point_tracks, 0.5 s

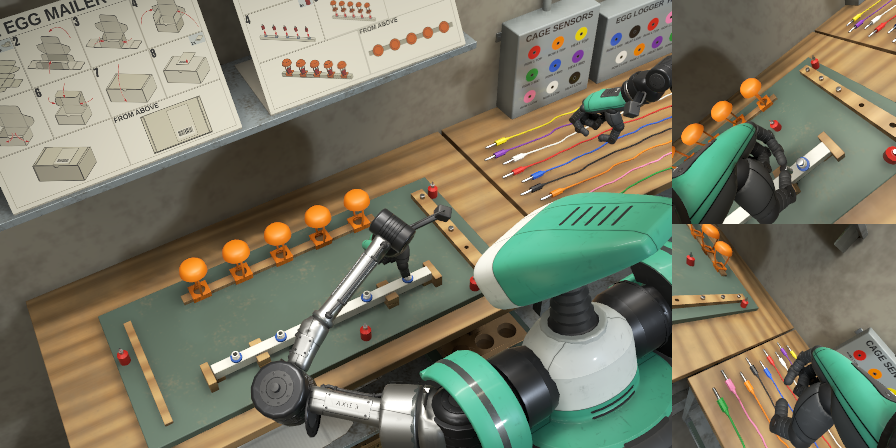R 543 -179 1688, 7 70 71, -80 -39 46, 10, tips 17 30 106, 18 65 108, 6 44 74, -10 40 66, -21 39 60. L 128 90 1587, 25 73 63, 31 56 -77, 1, tips 17 -35 106, 20 -57 108, 7 -45 63, -10 -42 57, -22 -41 51. Base. Camera 1306, -9 -70 -71
0: (602.0, 91.7, 1.603)
1: (599.1, 140.4, 1.682)
2: (585.9, 135.6, 1.695)
3: (0.017, 0.030, 0.106)
4: (0.018, 0.065, 0.108)
5: (0.006, 0.044, 0.074)
6: (-0.010, 0.040, 0.066)
7: (-0.021, 0.039, 0.060)
10: (386.8, 224.0, 1.511)
11: (401.7, 271.5, 1.579)
12: (397.8, 265.2, 1.595)
13: (0.017, -0.035, 0.106)
14: (0.020, -0.057, 0.108)
15: (0.007, -0.045, 0.063)
16: (-0.010, -0.042, 0.057)
17: (-0.022, -0.041, 0.051)
base: (0.000, 0.000, 0.000)

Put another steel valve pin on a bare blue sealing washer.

0: (601.9, 91.7, 1.603)
1: (599.1, 140.4, 1.682)
2: (585.8, 135.6, 1.695)
4: (0.018, 0.064, 0.108)
6: (-0.010, 0.040, 0.065)
10: (335.8, 241.1, 1.508)
11: (357.6, 288.4, 1.569)
12: (354.5, 282.6, 1.586)
13: (0.018, -0.041, 0.103)
14: (0.020, -0.052, 0.105)
16: (-0.010, -0.042, 0.056)
17: (-0.022, -0.042, 0.050)
